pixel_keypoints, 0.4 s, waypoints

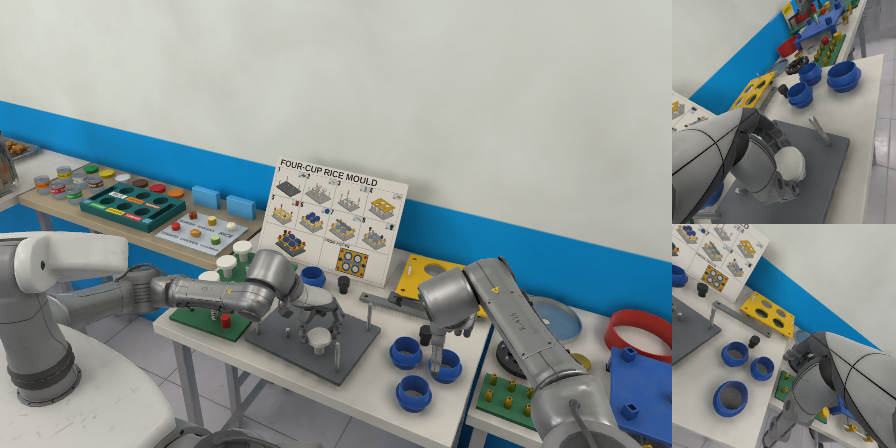R 208 238 969, -3 85 52, 51 -43 74, 104, tips 9 -10 133, 25 112 135, 7 113 135, -11 113 131. L -38 257 1157, -2 86 52, -91 20 -37, 50, tips 13 -16 134, 26 -82 136, 6 -83 136, -11 -47 60. Base. Camera 893, 3 -85 -52

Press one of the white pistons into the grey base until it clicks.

R613610501594712501616653501 L482591494466660494497646496t499503499i499497500m500497500r500500500 B500500500
